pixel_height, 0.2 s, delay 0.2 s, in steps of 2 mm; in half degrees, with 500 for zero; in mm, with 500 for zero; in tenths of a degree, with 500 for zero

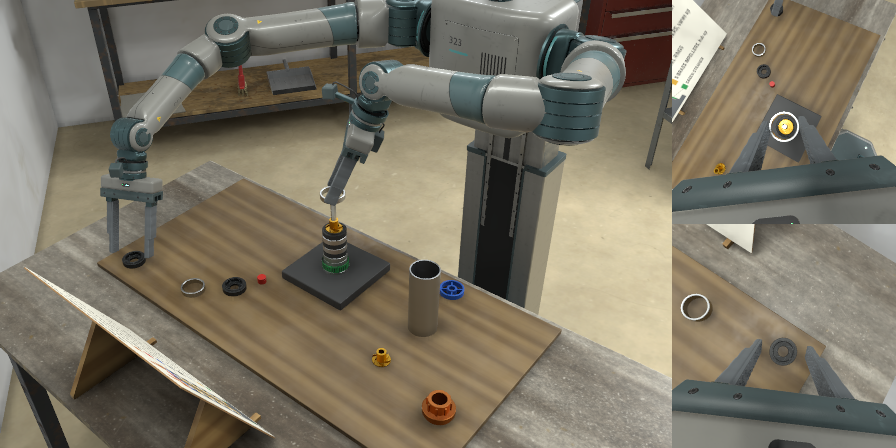R -498 966 1272, -10 92 -38, -96 0 27, 77. L -34 781 1206, -39 92 3, 9 0 100, 51. Base. Camera 1913, -2 58 81, 100 4 0

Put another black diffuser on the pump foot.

R132253466 L333206546500500500490 B500500500
